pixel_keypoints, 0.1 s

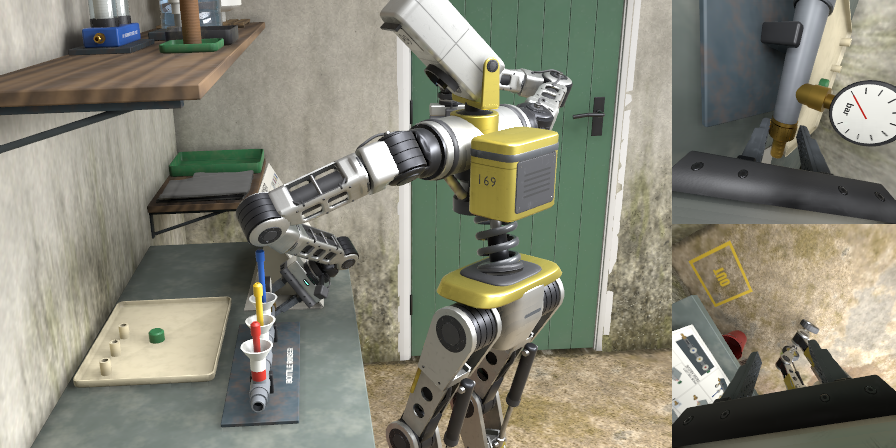R 311 -207 1983, 3 95 31, 100 0 -10, 66. L -154 186 1671, -81 57 13, -59 -76 -27, 37. Base. Camera 1529, -3 -95 -32

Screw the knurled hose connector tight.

R613320500 L474575500430614503435623497 B500500500
